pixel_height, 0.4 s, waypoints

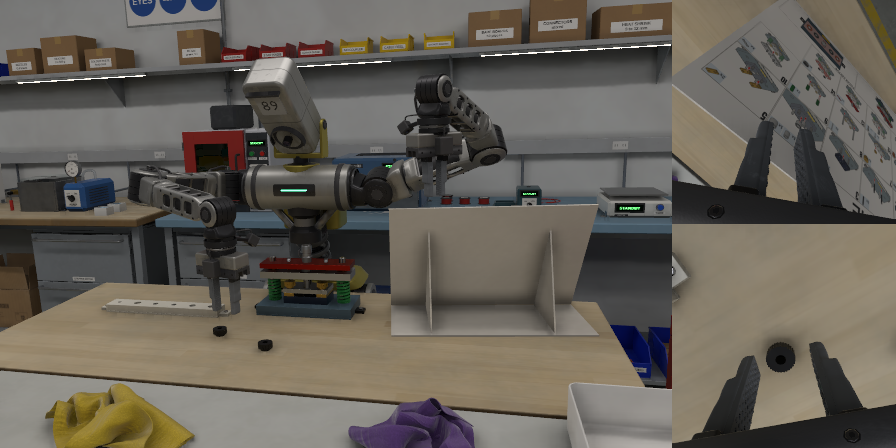R -254 406 1204, 1 100 1, 86 0 -51, 43. L 203 171 1220, 0 100 0, 90 0 44, 19. Base. Camera 467, -1 19 98, 100 4 0

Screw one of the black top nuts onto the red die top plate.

R217314047499487501500 L434189296 B500500500
